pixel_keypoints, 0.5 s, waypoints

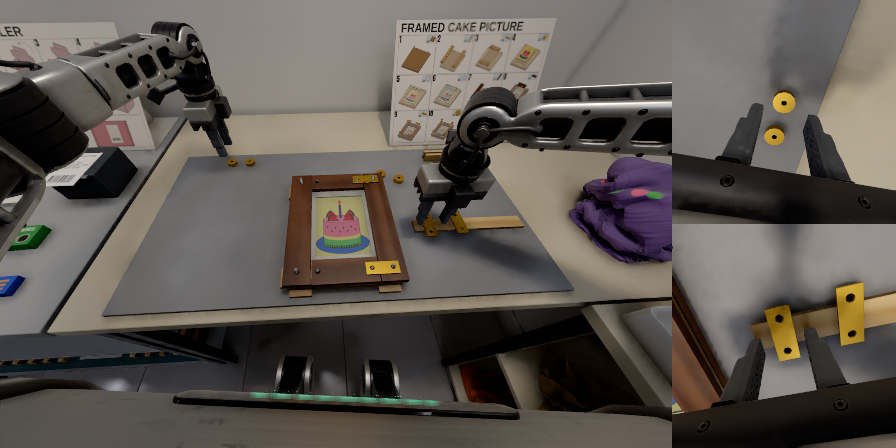R 200 -14 464, 0 61 80, 100 -4 3, 39. L -285 -200 573, 0 60 80, -6 -80 60, 40. Base. Head 2 53. Camera 408, 0 -60 -80

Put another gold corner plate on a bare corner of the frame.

R617431533579496526606495527 L366308501391372500386393500 B500500500 E500500
